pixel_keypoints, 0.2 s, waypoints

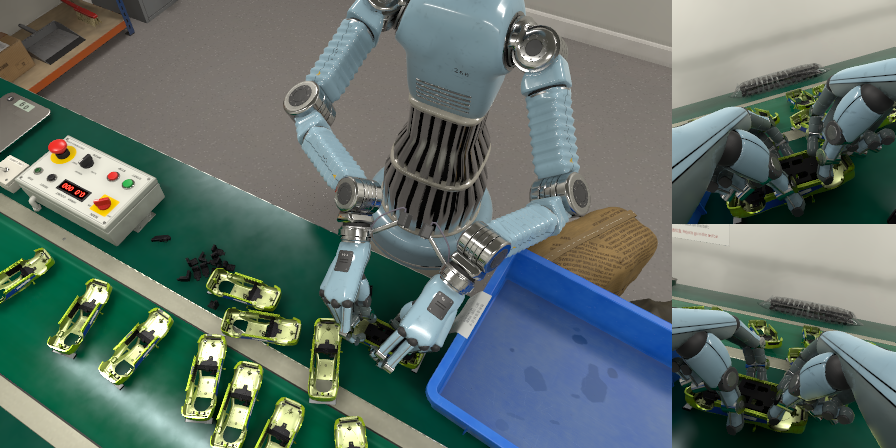R 55 191 908, 43 72 55, -49 69 -53, 5, tips 17 68 126, 16 110 127, 6 69 82, -9 63 72, -21 60 63. L 96 213 901, -38 39 84, 47 -70 54, 50, tips 16 -53 128, 25 -119 128, 7 -120 127, -10 -64 58, -22 -63 51. Camera 898, -1 -57 -82

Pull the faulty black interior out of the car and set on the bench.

R502589500531644498527657502t500503499i501495499m501499496r500500496l501500497 L584648501556651497544687505t500484499i499512498m500512498r500500500l500501500
